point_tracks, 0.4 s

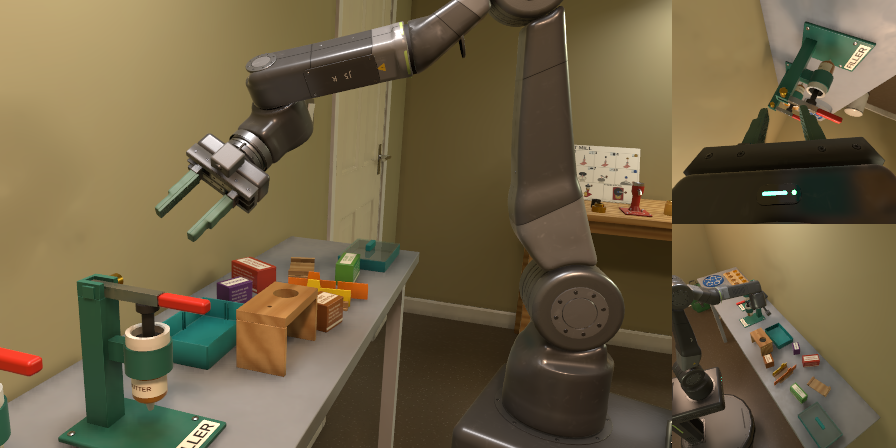R -206 -6 707, -57 68 -46, 80 58 -13, 44. Base. Camera 410, 4 -97 -23
0: (238.5, 161.2, 0.762)
1: (160.8, 204.3, 0.711)
2: (198.0, 232.5, 0.703)
base: (0.000, 0.000, 0.000)

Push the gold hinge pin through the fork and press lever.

done
